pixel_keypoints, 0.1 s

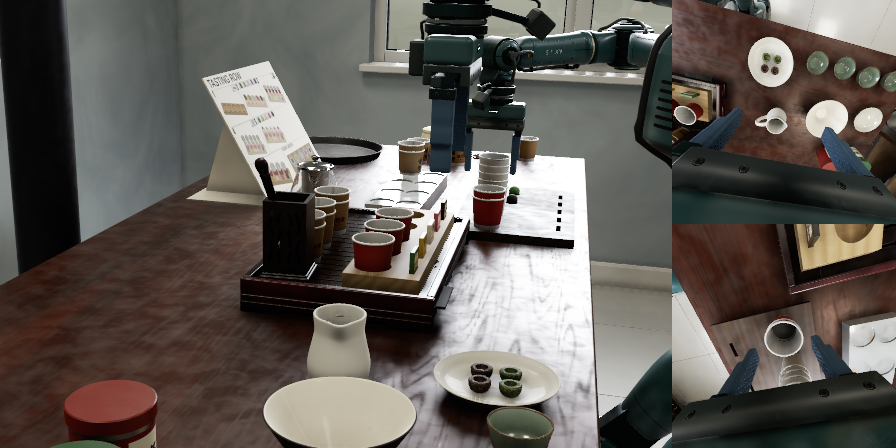R 291 -109 1643, -2 96 27, -97 -9 24, 73. L 120 -79 925, -2 96 27, -26 26 -93, 110. Base. Camera 476, 2 -96 -27

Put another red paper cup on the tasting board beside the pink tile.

R657329503677425503628419503 L618217500 B500500500
